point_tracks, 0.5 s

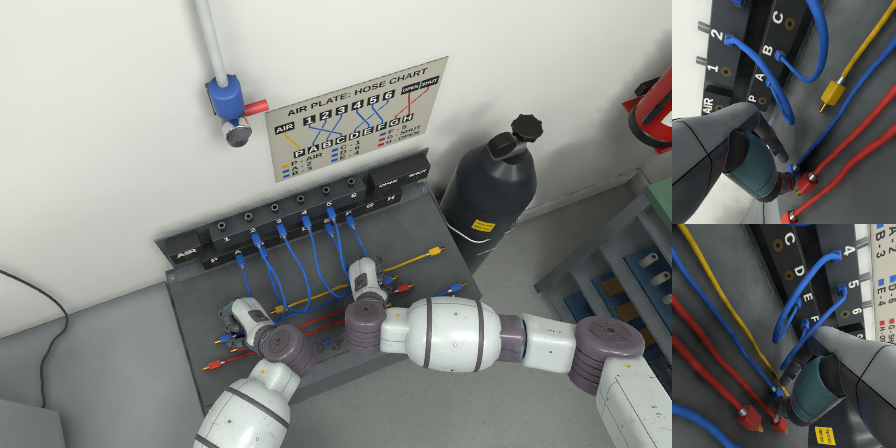R 113 134 1330, 51 10 85, -35 -88 32, 7, tips 22 39 153, 24 78 154, 8 55 93. L -242 249 1270, -58 47 66, 36 88 -32, 6, tips 22 -39 153, 24 -77 154, 9 -54 93. Base. Camera 2059, 2 -40 -92
0: (358.5, 278.4, 1.228)
1: (384.6, 284.4, 1.326)
2: (380.3, 274.1, 1.334)
3: (0.022, 0.039, 0.153)
4: (0.024, 0.078, 0.154)
5: (0.008, 0.055, 0.093)
10: (254.7, 312.8, 1.191)
11: (230.7, 337.6, 1.266)
12: (227.3, 326.7, 1.274)
13: (0.022, -0.039, 0.153)
14: (0.024, -0.077, 0.154)
15: (0.009, -0.054, 0.093)
base: (0.000, 0.000, 0.000)

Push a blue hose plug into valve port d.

0: (358.4, 279.5, 1.232)
1: (384.4, 285.3, 1.330)
2: (380.1, 275.1, 1.338)
10: (254.8, 312.9, 1.196)
11: (230.9, 337.6, 1.271)
12: (227.5, 326.7, 1.279)
13: (0.022, -0.039, 0.154)
14: (0.024, -0.078, 0.154)
